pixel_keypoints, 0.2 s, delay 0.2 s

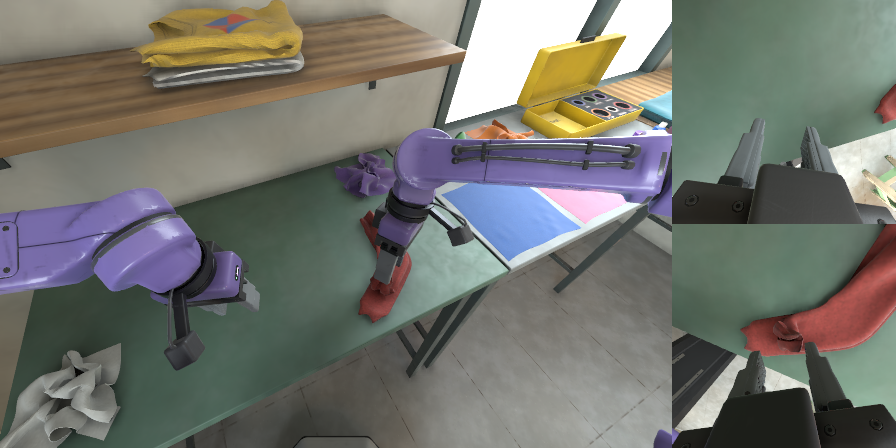R 96 77 531, -12 79 61, 53 -47 71, 44. L -149 118 441, 14 50 85, 99 -13 -9, 41. Base. Head 0 48. Camera 518, 0 -67 -74

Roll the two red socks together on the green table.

R556512459539593512556554491 L356573501 B500500500
